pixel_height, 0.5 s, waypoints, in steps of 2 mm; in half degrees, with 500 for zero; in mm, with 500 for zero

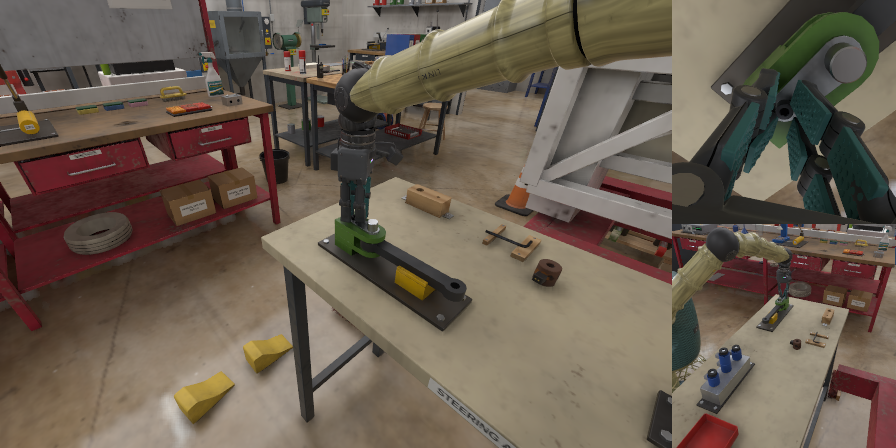R 40 341 572, 0 100 0, -31 0 -95, 20. Camera 1322, 0 54 84, 100 0 0

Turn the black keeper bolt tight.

R355205497500487500501
